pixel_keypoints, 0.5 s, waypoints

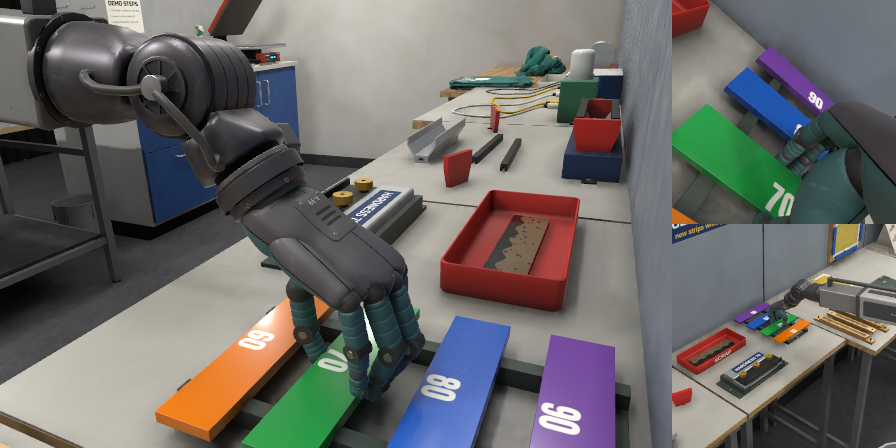R 15 102 401, 3 94 35, 90 13 -42, 41, tips 15 16 122, 21 72 123, 4 73 122, -12 72 119, -27 69 108. Base. Camera 262, -4 -94 -35

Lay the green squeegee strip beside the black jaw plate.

R512433486489653480544673496t503536488i500477494m501490497r500495499l500498500 B500500500
